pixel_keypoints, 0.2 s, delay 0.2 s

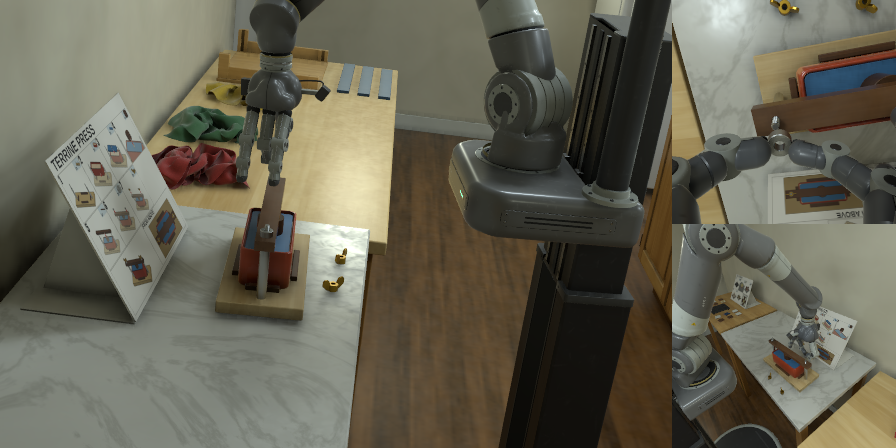R -118 -123 1929, -4 93 37, -23 35 -91, 13, tips 0 -23 158, 30 100 174, 0 14 160, -30 100 174. Base. Camera 1654, 11 -92 -38

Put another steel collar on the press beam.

R442316503443405500440409507t500504498i500500500m500494497r500500500 B500500500
